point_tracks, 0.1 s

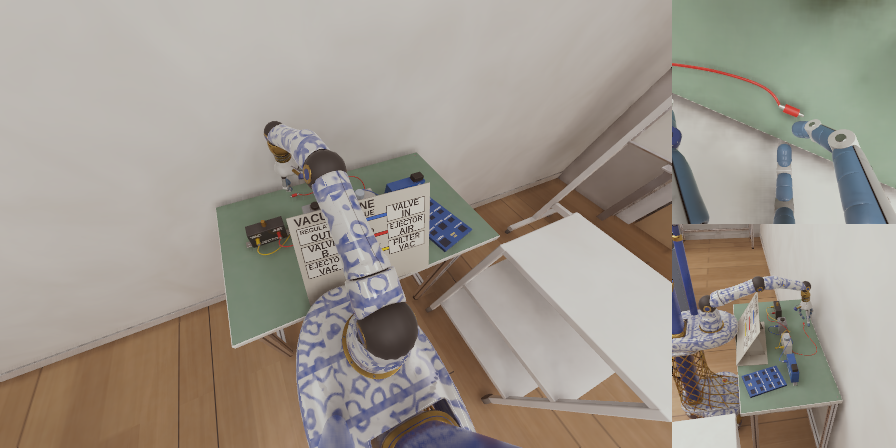R -185 -165 936, 3 50 87, -95 27 -12, 88, tips 0 -118 122, 17 9 146, -17 10 146. Base. Head -22 54. Camera 718, 0 -59 -81
0: (284.2, 162.5, 0.832)
1: (303.3, 180.4, 0.942)
2: (278.0, 186.8, 0.929)
3: (0.000, -0.118, 0.122)
4: (0.017, 0.009, 0.146)
5: (-0.017, 0.010, 0.146)
base: (0.000, 0.000, 0.000)
head: (-0.384, 0.941)

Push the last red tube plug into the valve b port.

0: (284.2, 162.6, 0.831)
1: (303.3, 180.4, 0.942)
2: (278.0, 186.8, 0.929)
